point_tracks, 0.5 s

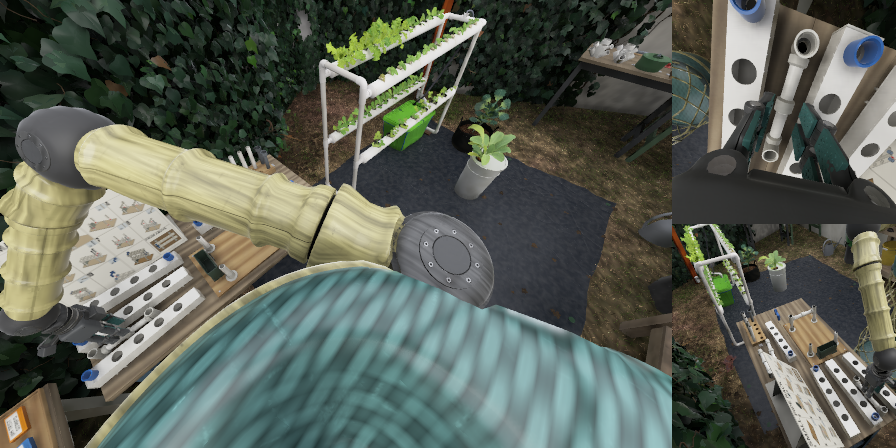R -694 332 701, 0 55 84, -72 -58 38, 35. Base. Camera 852, 0 -55 -83
0: (76.4, 322.2, 0.600)
1: (116.3, 335.9, 0.690)
2: (110.3, 322.6, 0.711)
base: (0.000, 0.000, 0.000)

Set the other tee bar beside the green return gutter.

0: (87.1, 324.0, 0.626)
1: (124.3, 336.9, 0.716)
2: (118.1, 324.0, 0.737)
